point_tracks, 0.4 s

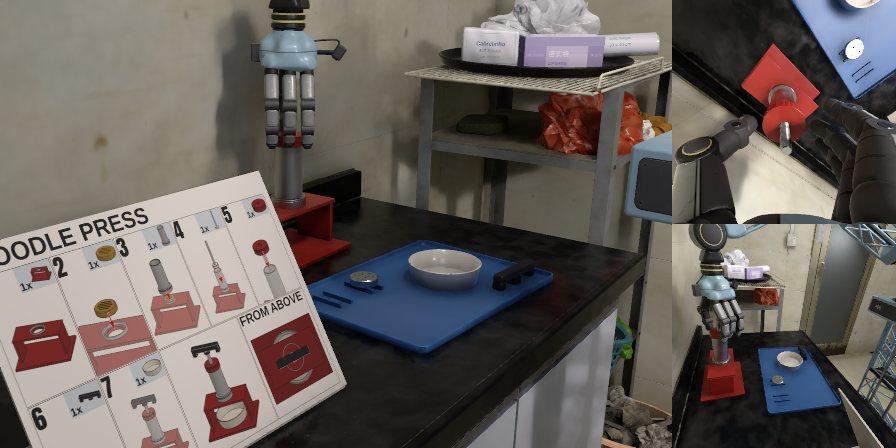R -86 -168 1546, -2 96 26, 9 26 -96, 72, tips 0 -49 176, 30 59 178, 0 46 178, -30 59 178. Camera 537, 1 -95 -30
0: (287.2, 60.8, 1.515)
1: (286.0, 124.8, 1.591)
2: (288.2, 133.0, 1.502)
3: (0.000, -0.049, 0.176)
4: (0.030, 0.059, 0.178)
5: (0.000, 0.046, 0.178)
6: (-0.030, 0.059, 0.178)

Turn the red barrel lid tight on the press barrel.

0: (286.4, 60.7, 1.515)
1: (270.3, 125.7, 1.578)
2: (305.7, 131.6, 1.518)
5: (0.000, 0.047, 0.178)
